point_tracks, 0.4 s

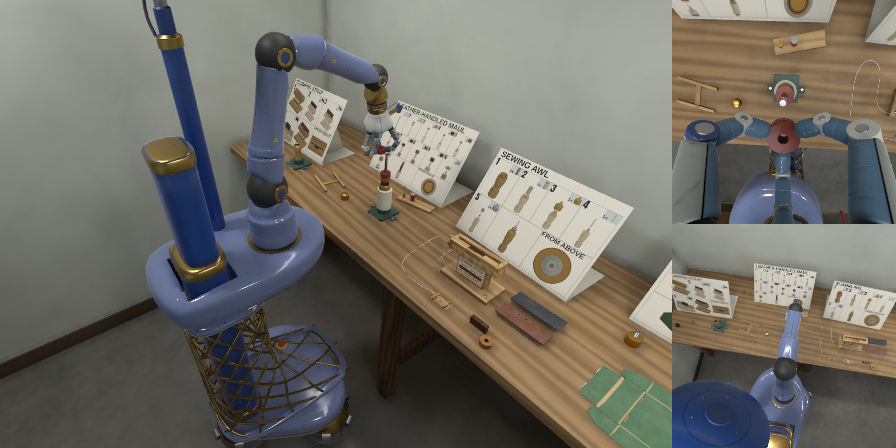R 146 -240 1312, 14 71 69, 15 68 -72, 30, tips 0 -24 132, 20 10 132, -20 10 131. Base. Camera 1659, -3 -80 -60
0: (377.1, 117.5, 1.228)
1: (377.8, 145.9, 1.330)
2: (381.2, 154.2, 1.294)
3: (0.000, -0.024, 0.132)
4: (0.020, 0.010, 0.132)
5: (-0.020, 0.010, 0.131)
base: (0.000, 0.000, 0.000)

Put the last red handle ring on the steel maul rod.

0: (383.5, 116.6, 1.246)
1: (383.5, 146.3, 1.341)
2: (385.9, 151.8, 1.316)
3: (0.000, -0.020, 0.130)
4: (0.016, 0.006, 0.129)
5: (-0.016, 0.007, 0.128)
